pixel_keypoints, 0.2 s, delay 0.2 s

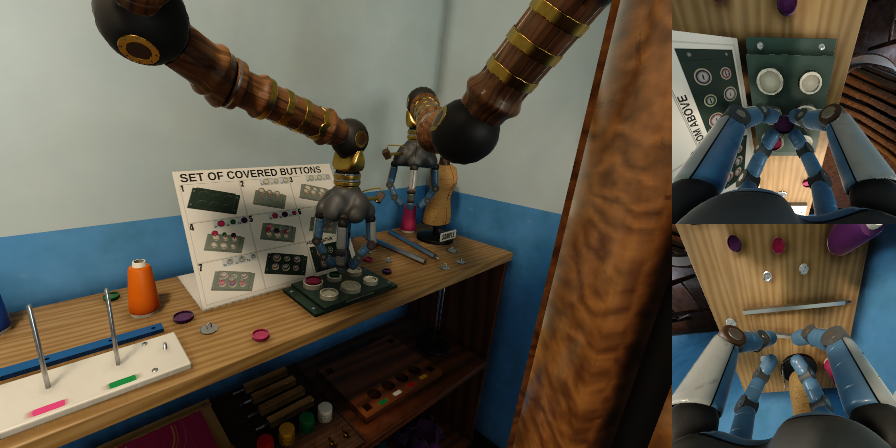R 223 -66 1052, -4 96 29, 23 -27 93, 36, tips 0 -28 179, 28 0 179, 0 28 179, -28 0 179. L 16 88 829, -5 96 28, 99 7 -9, 28, tips 0 23 179, 24 0 179, 0 -24 179, -24 0 179. Base. Camera 392, 4 -96 -29

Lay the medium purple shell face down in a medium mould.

R577406501573470496573463504t500500500i500500500m500500500r500500500 L521479563525548563512547562t500497499i497500498m500503499r504500498 B500500500
